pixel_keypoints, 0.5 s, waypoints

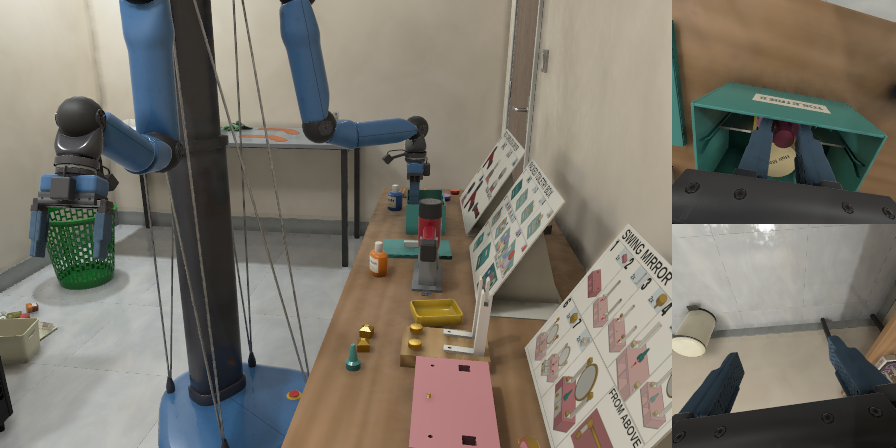R -437 44 920, -3 99 -13, 100 3 -5, 94. L 248 -79 1780, 2 95 31, 13 -31 94, 28. Base. Camera 1336, -1 -95 -31

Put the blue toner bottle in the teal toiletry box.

R241431500201537500268540501 L578377494577428501577436489 B500500500
